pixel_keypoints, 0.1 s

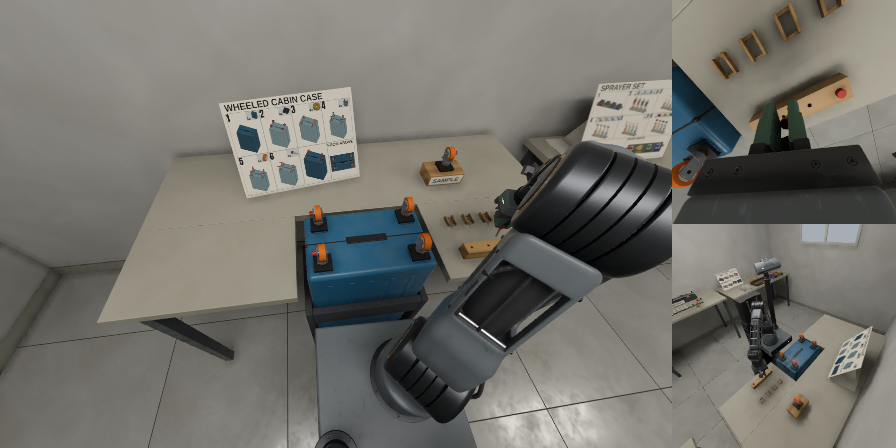R 452 -10 646, 3 44 90, 98 15 -11, 13. Base. Head -5 52. Camera 609, 0 -62 -79

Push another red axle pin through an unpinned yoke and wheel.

R684443531653488511661490510 B500500500 E500500
